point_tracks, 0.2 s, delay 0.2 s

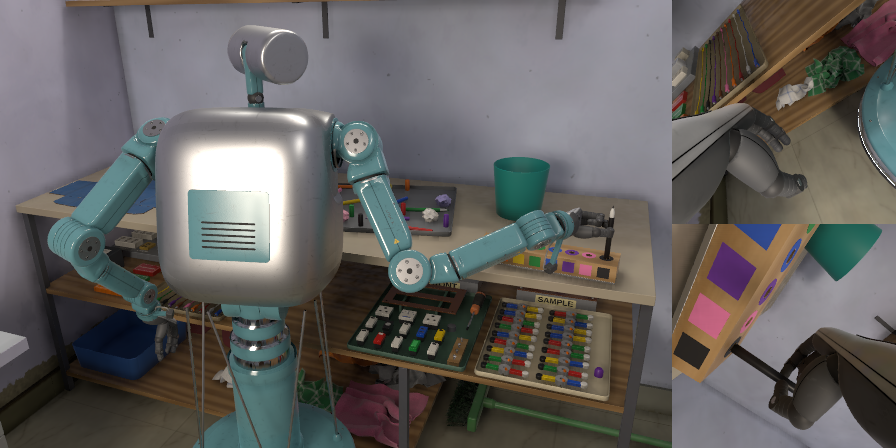R 631 9 1425, 99 13 -9, 14 -42 90, 0, tips 17 35 106, 19 54 108, 7 45 63. L -474 357 1755, -1 99 14, -20 13 -97, 46, tips 15 -16 124, 21 -77 125, 4 -77 125. Base. Camera 1456, -4 -92 -38
0: (559.4, 220.2, 1.436)
1: (614.6, 228.9, 1.416)
2: (612.3, 225.2, 1.434)
3: (0.017, 0.035, 0.106)
4: (0.019, 0.054, 0.108)
5: (0.007, 0.045, 0.063)
10: (164.0, 309.2, 1.739)
11: (159.5, 355.0, 1.723)
12: (170.5, 347.2, 1.787)
13: (0.015, -0.016, 0.124)
14: (0.021, -0.077, 0.125)
15: (0.004, -0.077, 0.125)
base: (0.000, 0.000, 0.000)

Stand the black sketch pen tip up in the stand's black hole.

0: (559.2, 222.5, 1.438)
1: (614.3, 231.3, 1.418)
2: (612.0, 227.5, 1.436)
3: (0.019, 0.047, 0.101)
4: (0.022, 0.041, 0.097)
10: (163.8, 309.2, 1.739)
11: (159.3, 354.9, 1.723)
12: (170.4, 347.1, 1.787)
14: (0.021, -0.078, 0.125)
